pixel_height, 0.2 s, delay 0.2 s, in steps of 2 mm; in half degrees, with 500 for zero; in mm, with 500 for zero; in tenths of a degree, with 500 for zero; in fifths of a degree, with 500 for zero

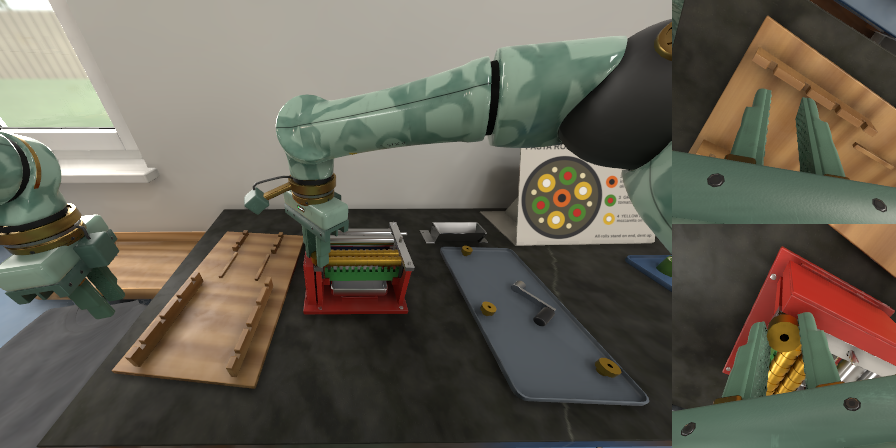R -34 278 306, 0 100 0, -66 0 75, 23. L -345 288 213, -1 100 0, -27 0 96, 22. Base. Head -1 34. Camera 1348, 0 57 83, 100 0 0

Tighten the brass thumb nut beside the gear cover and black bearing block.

R316253535501454500515 L107300530 B500500500
